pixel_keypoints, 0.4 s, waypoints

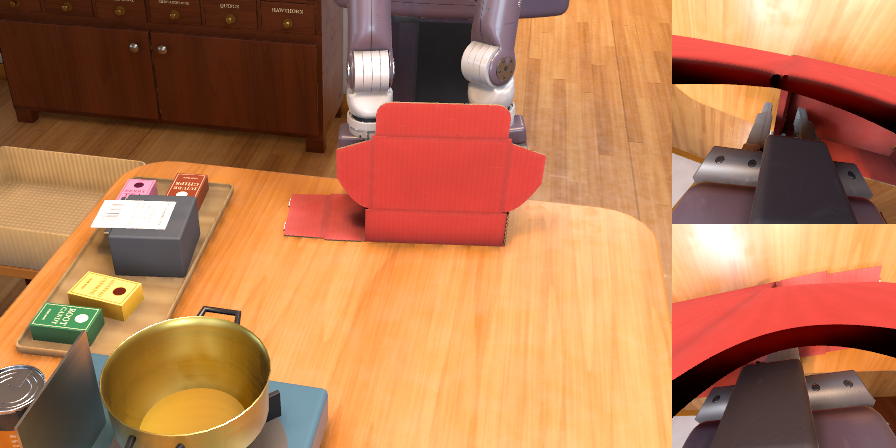R 53 -47 1402, 1 83 56, -100 -3 6, 2. L 267 -55 1383, 17 83 53, -98 11 15, 34. Base. Camera 789, -1 -83 -56

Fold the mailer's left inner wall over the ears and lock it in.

R532362500536458500526457500 L655326487654426486667424490 B500500500
